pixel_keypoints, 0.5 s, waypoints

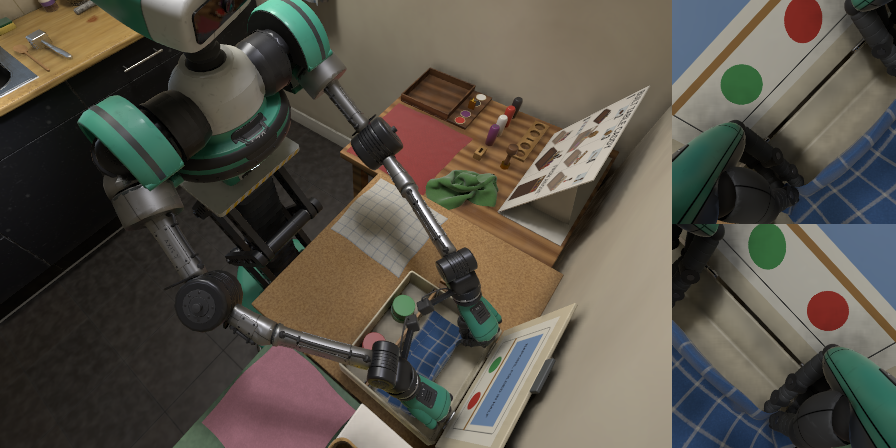R 193 376 780, 5 54 84, 89 36 -28, 0, tips 14 41 125, 25 48 125, 3 48 125, -10 43 56, -22 42 51. L 303 263 846, 5 53 84, -61 -65 45, 0, tips 15 -42 125, 26 -50 125, 5 -50 125, -10 -43 56, -22 -42 51. Base. Camera 926, -7 -54 -84

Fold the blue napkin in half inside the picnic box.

R597750529583759525592766525t503524490i495489495m503492495r500500500l501499500 L641649526624667522630677522t502479491i495511495m500509495r500500500l500500500
